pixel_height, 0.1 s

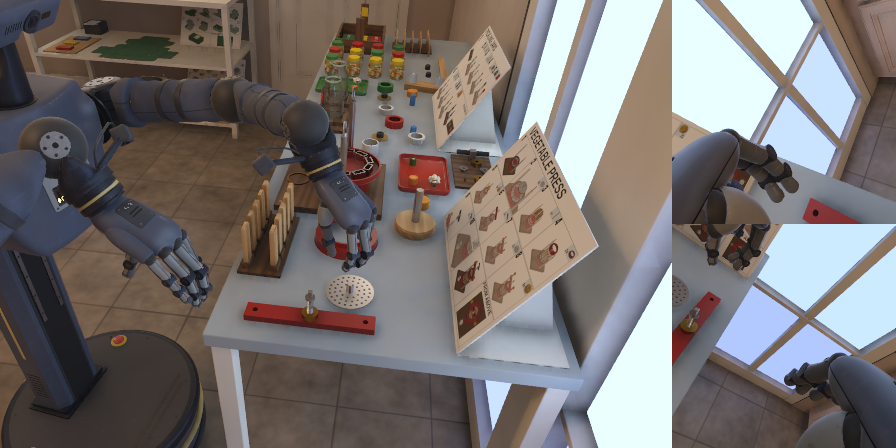R -220 486 524, 0 100 0, 97 0 -25, 96, tips 15 -12 123, 21 106 124, 4 106 125, -13 107 122, -28 104 102. L 29 528 636, 0 100 0, -72 0 70, 26, tips 15 -26 124, 24 -67 125, 6 -67 125, -10 -40 66, -21 -39 60. Base. Camera 689, 2 59 81, 100 -4 0

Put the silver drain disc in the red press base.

R165278203500500500500 L340255161500500500501t500500500i500500500m500500500r500500500l500500500 B500500540
